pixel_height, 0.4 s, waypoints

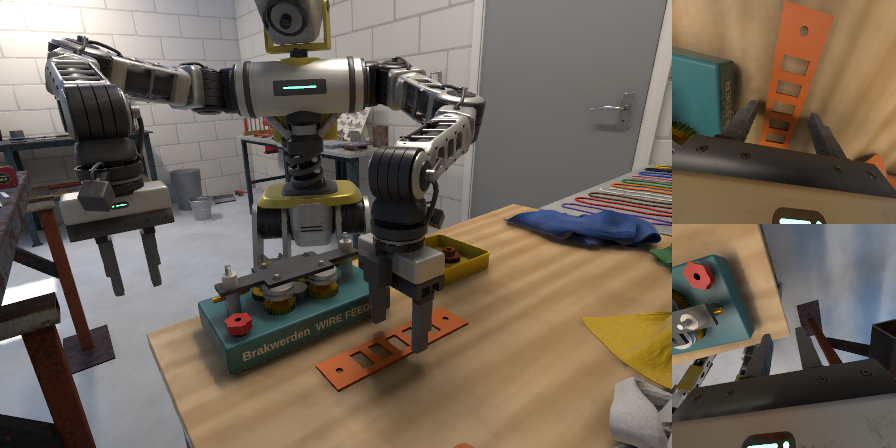R -269 216 439, 0 100 0, -84 0 -54, 33. L 70 298 434, 0 100 0, 55 0 -84, 70. Base. Camera 327, -1 32 95, 100 5 0

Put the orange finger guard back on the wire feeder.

R136279111 L396335013 B500500500
